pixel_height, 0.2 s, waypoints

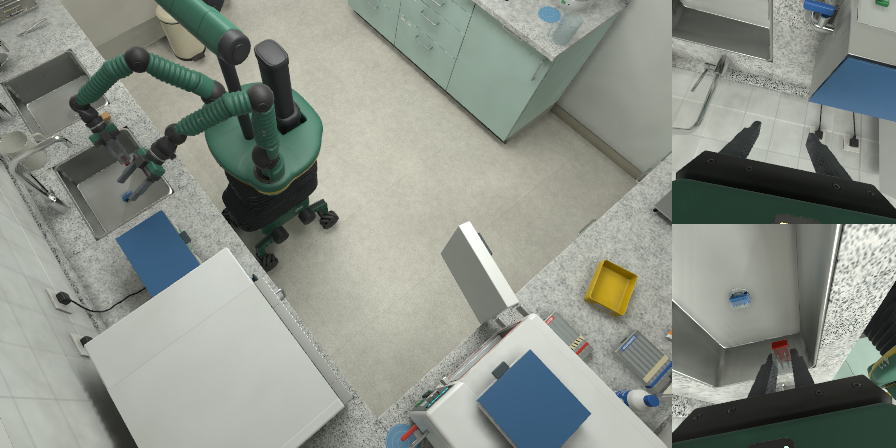R -895 1544 979, 42 77 -49, 76 -1 65, 23. L -724 1311 712, -71 44 -56, 62 0 -79, 77. Base. Camera 1766, 0 92 40, 100 0 0

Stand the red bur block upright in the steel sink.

R122169209500494501477 L127187455500500499500 B500500500
